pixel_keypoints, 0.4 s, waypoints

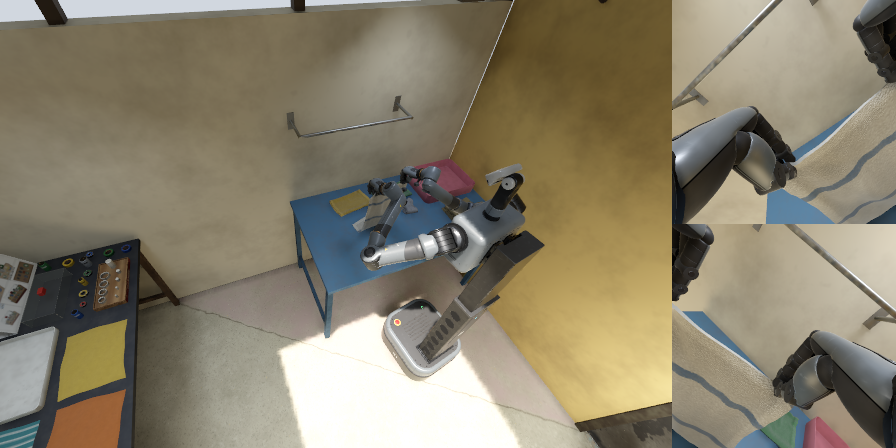R 382 -249 1698, -22 43 88, -55 -80 25, 0, tips 15 36 123, 23 43 122, 6 49 125, -13 47 121. L 215 -180 1623, -16 40 90, 38 87 -32, 0, tips 17 -28 122, 23 -42 121, 6 -40 120, -13 -48 121. Base. Camera 1469, 5 -66 -75

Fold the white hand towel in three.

R575420503567441502565437502t507539478i498481490m500486492r500500500 L545438503539457502538453502t505467486i499516491m500504497r499500500 B500500500
